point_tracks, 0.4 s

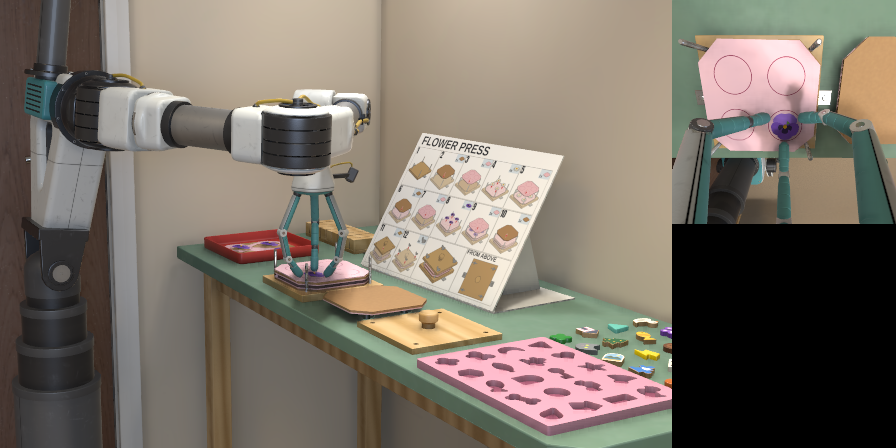R -41 83 2030, 0 98 19, -3 19 -98, 44, tips 0 -28 199, 24 14 199, -25 14 200. Base. Camera 518, 0 -98 -19
0: (312.4, 203.9, 2.007)
1: (313.5, 264.0, 2.061)
2: (311.8, 272.2, 1.999)
3: (0.000, -0.028, 0.199)
4: (0.024, 0.014, 0.199)
5: (-0.025, 0.014, 0.200)
base: (0.000, 0.000, 0.000)

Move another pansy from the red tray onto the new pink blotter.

0: (311.2, 179.3, 2.009)
1: (311.5, 240.0, 2.064)
2: (311.0, 247.5, 2.000)
3: (0.000, -0.029, 0.199)
4: (0.025, 0.014, 0.199)
5: (-0.024, 0.014, 0.200)
